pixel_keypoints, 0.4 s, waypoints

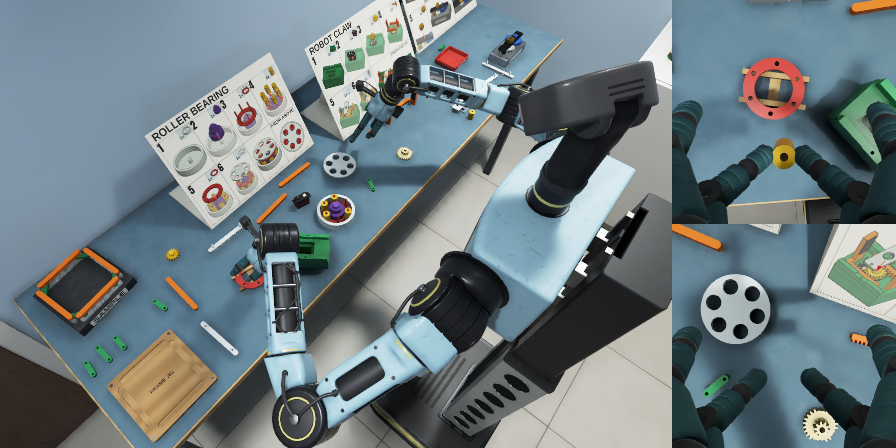R 86 -279 1255, -38 38 84, 35 -78 51, 112, tips 19 -66 131, 19 66 131, -19 21 131, -19 -21 131. L -171 86 1021, -29 25 92, 72 -58 39, 112, tips 19 66 131, 19 -66 131, -19 -15 130, -19 15 130. Base. Camera 1030, 0 -54 -84

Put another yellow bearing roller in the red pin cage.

R549314500t500500500i500500500m500501499r500501499 L466487534483487527434521543i500500500m500513495r500486494 B500500500
